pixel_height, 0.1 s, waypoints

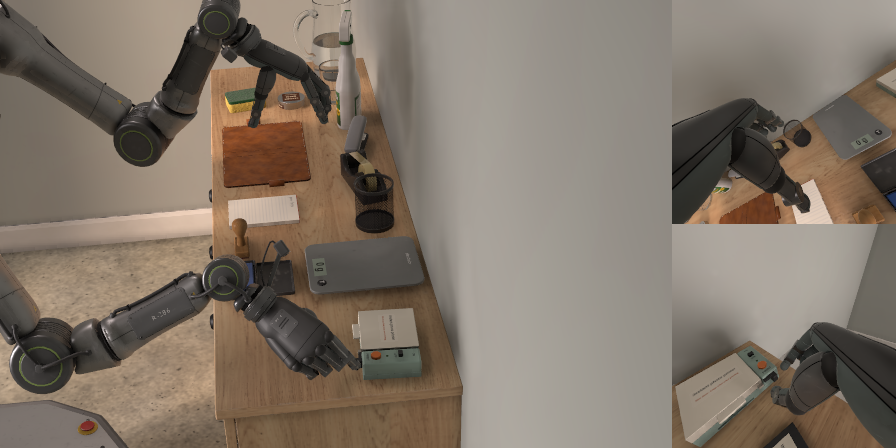R -36 1199 1494, 56 78 26, 51 -8 -86, 17, tips 18 31 147, 18 80 149, 8 52 81, -11 47 72, -25 47 66. L -135 973 1954, 0 100 0, -99 0 -10, 114, tips 18 13 147, 25 -124 148, 5 -124 149, -15 -125 145, -33 -123 122. Camera 1244, -2 53 85, 100 4 0

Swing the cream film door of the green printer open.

R345346048471469503501t500500500i499501500m500500504r500500503l500500503 L288117271500500500500
